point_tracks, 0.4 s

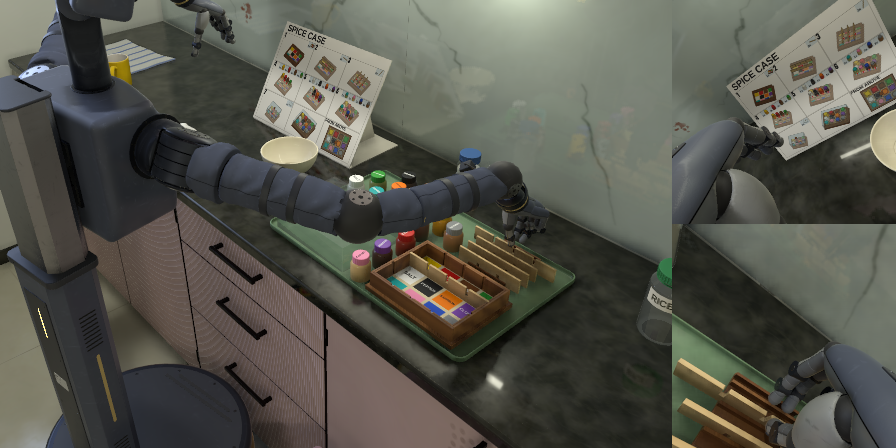R 385 31 1518, 0 82 57, 76 -37 53, 12, tips 15 34 124, 24 60 126, 6 60 126, -10 40 66, -21 39 60. L -301 -437 1733, 0 82 57, -64 44 -63, 96, tips 15 12 123, 21 -106 124, 4 -106 125, -13 -107 122, -28 -104 102. Base. Camera 960, 0 -82 -57
0: (523.4, 190.1, 1.449)
1: (510.0, 240.3, 1.510)
2: (519.2, 234.7, 1.526)
3: (0.015, 0.034, 0.124)
4: (0.024, 0.060, 0.126)
5: (0.006, 0.060, 0.126)
6: (-0.010, 0.040, 0.066)
7: (-0.021, 0.039, 0.060)
10: (207.1, -5.0, 1.665)
11: (194.2, 51.1, 1.696)
12: (229.5, 37.8, 1.770)
13: (0.015, 0.012, 0.123)
14: (0.021, -0.106, 0.124)
15: (0.004, -0.106, 0.125)
16: (-0.013, -0.107, 0.122)
17: (-0.028, -0.104, 0.102)
base: (0.000, 0.000, 0.000)

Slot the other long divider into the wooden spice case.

0: (524.2, 190.6, 1.452)
1: (511.3, 240.8, 1.512)
2: (520.6, 235.1, 1.529)
5: (0.006, 0.060, 0.125)
6: (-0.010, 0.041, 0.066)
7: (-0.022, 0.039, 0.059)
10: (206.7, -5.1, 1.664)
11: (193.8, 51.0, 1.695)
12: (229.1, 37.7, 1.769)
base: (0.000, 0.000, 0.001)
